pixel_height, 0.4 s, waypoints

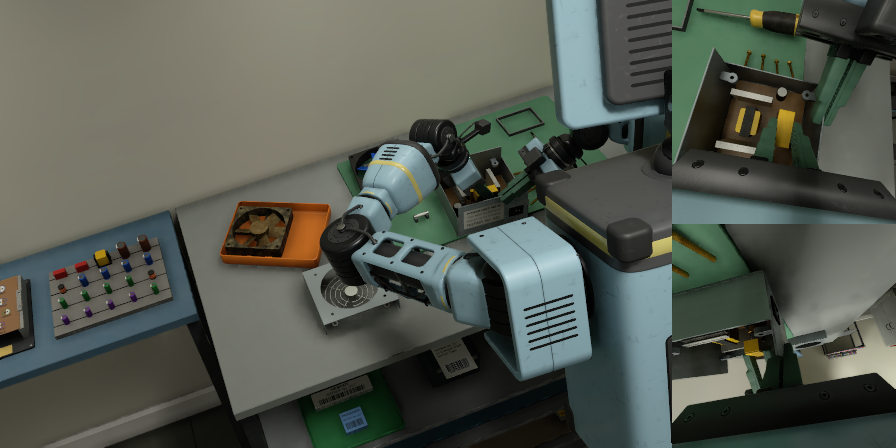R 207 1143 1150, -78 60 -19, 24 0 -97, 2. L 167 1152 1184, 49 86 12, 24 0 -97, 20. Base. Camera 1235, -9 71 69, 99 13 0

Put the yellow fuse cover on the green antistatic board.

R505198083500500500498 L469179126500498500490 B500500500
